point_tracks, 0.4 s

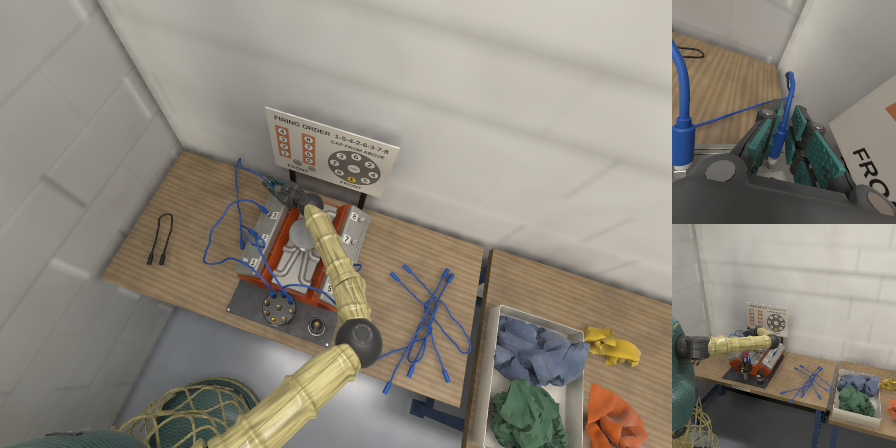R -245 -149 1244, -70 -38 61, 59 -78 20, 15. Base. Camera 1303, 6 -40 -91
0: (289.5, 193.7, 1.171)
1: (266.9, 186.9, 1.241)
2: (272.9, 179.8, 1.247)
base: (0.000, 0.000, 0.000)

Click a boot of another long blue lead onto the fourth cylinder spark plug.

0: (291.0, 195.1, 1.178)
1: (269.9, 187.0, 1.250)
2: (273.3, 183.0, 1.254)
